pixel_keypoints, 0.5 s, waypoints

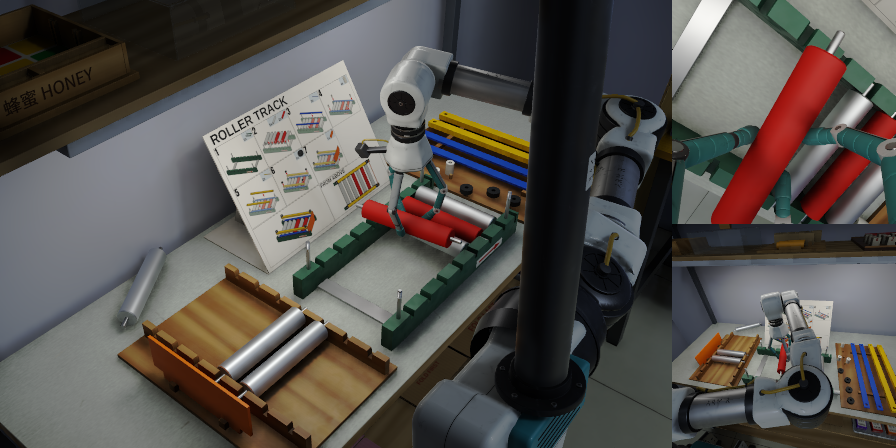R 142 -10 1445, 8 72 68, 55 -61 58, 42, tips 0 -32 204, 23 11 199, -22 12 198. Base. Camera 1815, -1 -79 -61

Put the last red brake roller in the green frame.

R575437530570516533584495525t500522495i489485495m510486495 B500500500
